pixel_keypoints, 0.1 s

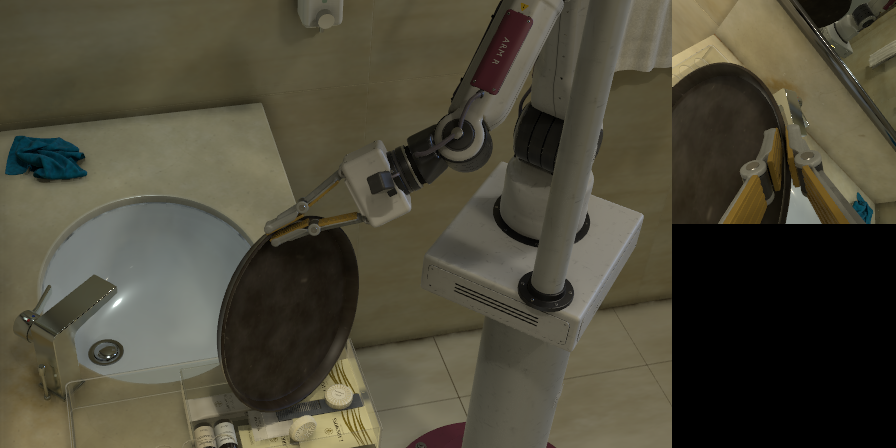R -77 9 1535, -89 42 18, -46 -86 -23, 6. Camera 2131, 4 -76 -65

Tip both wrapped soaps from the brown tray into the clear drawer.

R525459496450526492444508492
